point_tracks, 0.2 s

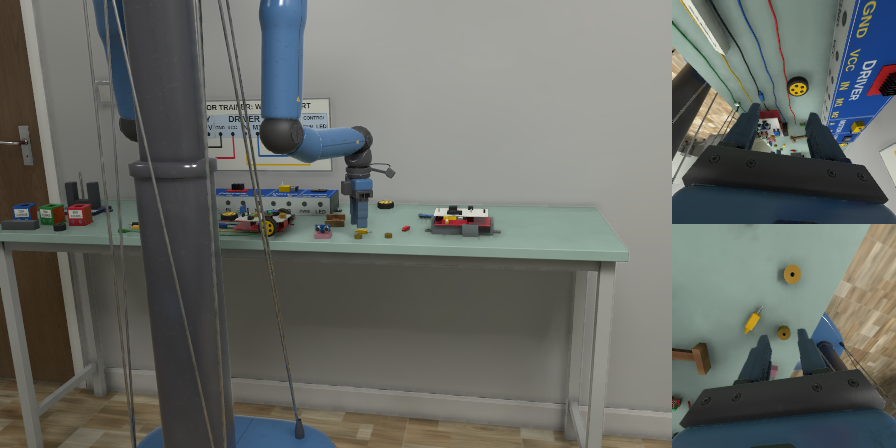R 63 -6 1743, 2 98 22, 30 20 -93, 39. L -426 -160 1981, 45 89 4, 54 -31 78, 65. Base. Camera 1270, -3 -97 -24
0: (357.5, 177.3, 1.717)
1: (354.5, 218.6, 1.771)
2: (361.6, 222.9, 1.716)
10: (180.6, 137.0, 1.977)
11: (207.8, 168.3, 2.015)
12: (188.4, 174.9, 1.948)
base: (0.000, 0.000, 0.000)

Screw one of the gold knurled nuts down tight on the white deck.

0: (357.0, 180.1, 1.718)
1: (353.8, 221.3, 1.771)
2: (360.8, 225.6, 1.716)
10: (180.8, 137.0, 1.977)
11: (207.9, 168.3, 2.015)
12: (188.5, 174.9, 1.949)
